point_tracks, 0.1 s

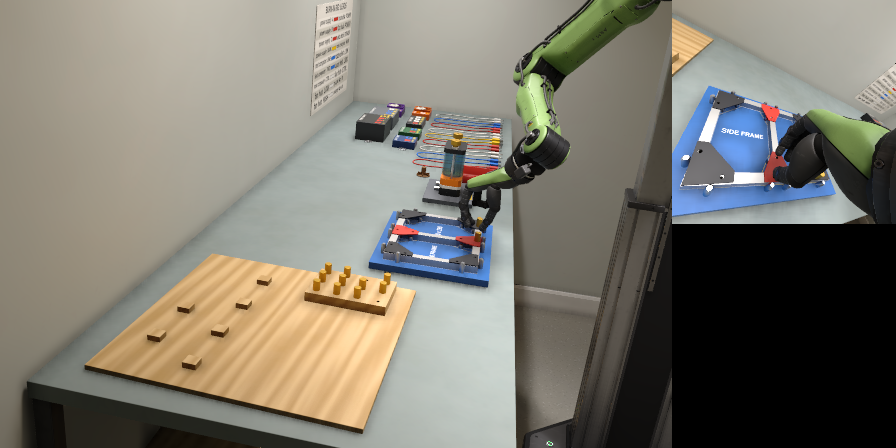R 297 -2 1472, -12 92 38, -75 -34 57, 15, tips 15 31 124, 24 62 125, 6 62 125, -10 40 66. Base. Camera 592, 7 -93 -36
0: (486.9, 168.5, 1.426)
1: (482.6, 225.0, 1.462)
2: (468.1, 219.3, 1.482)
3: (0.015, 0.031, 0.124)
4: (0.024, 0.062, 0.125)
5: (0.006, 0.062, 0.125)
6: (-0.010, 0.040, 0.066)
base: (0.000, 0.000, 0.000)

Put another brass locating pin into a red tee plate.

0: (474.6, 171.6, 1.391)
1: (470.7, 229.1, 1.428)
2: (455.3, 223.7, 1.445)
3: (0.014, 0.031, 0.124)
